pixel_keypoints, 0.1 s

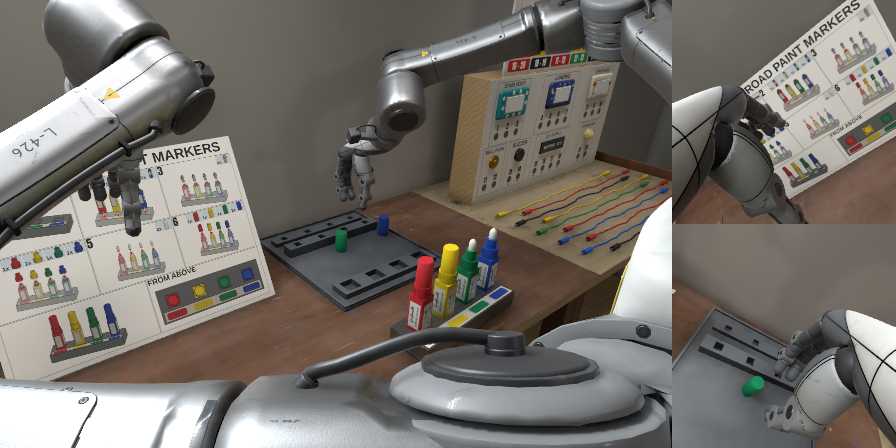R 36 -50 985, -2 90 43, -48 -39 79, 35, tips 14 25 134, 26 76 136, 7 76 135, -11 44 71. L -258 -23 610, -3 90 44, 61 36 -70, 104, tips 9 10 133, 25 -112 135, 7 -113 135, -11 -113 131. Base. Camera 530, 3 -90 -44

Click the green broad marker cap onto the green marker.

R510389540514481542501467536t500501500m500500500 L270323500 B500500500
